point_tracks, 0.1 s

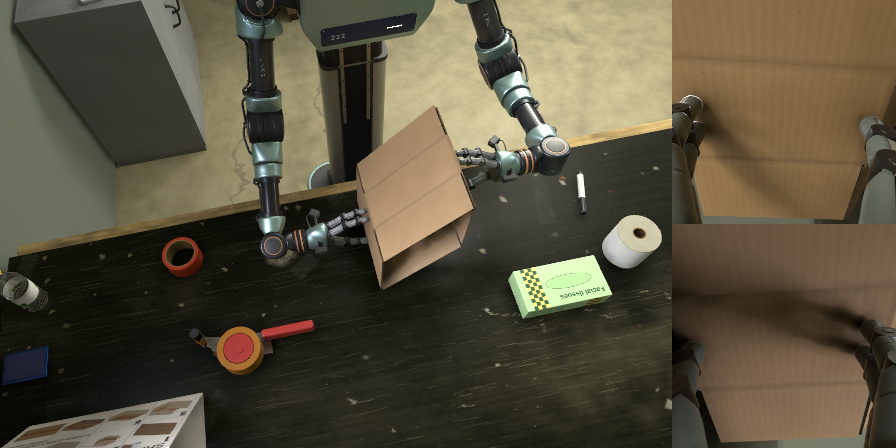R 70 12 1381, 98 -20 4, -6 -47 -88, 126, tips 0 -76 145, 12 70 148, -12 69 148. L 281 -114 1238, -98 19 -4, 5 47 88, 126, tips 0 73 146, 12 -73 147, -12 -74 146. Base. Camera 1318, -5 -47 -88
0: (316.6, 236.6, 1.377)
1: (362.1, 239.8, 1.445)
2: (361.0, 213.9, 1.317)
3: (0.000, -0.076, 0.145)
4: (0.012, 0.070, 0.148)
5: (-0.012, 0.069, 0.148)
10: (504.1, 164.7, 1.244)
11: (450.4, 190.7, 1.303)
12: (459.5, 156.3, 1.174)
13: (0.000, 0.073, 0.146)
14: (0.012, -0.073, 0.147)
15: (-0.012, -0.074, 0.146)
base: (0.000, 0.000, 0.000)

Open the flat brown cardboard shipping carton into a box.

0: (318.6, 235.8, 1.376)
1: (363.8, 239.3, 1.445)
2: (363.4, 213.3, 1.316)
3: (0.000, -0.072, 0.147)
4: (0.012, 0.073, 0.147)
5: (-0.012, 0.072, 0.148)
10: (502.9, 163.7, 1.237)
11: (449.0, 189.9, 1.296)
12: (457.9, 155.1, 1.167)
13: (0.000, 0.075, 0.146)
14: (0.012, -0.070, 0.148)
15: (-0.012, -0.071, 0.148)
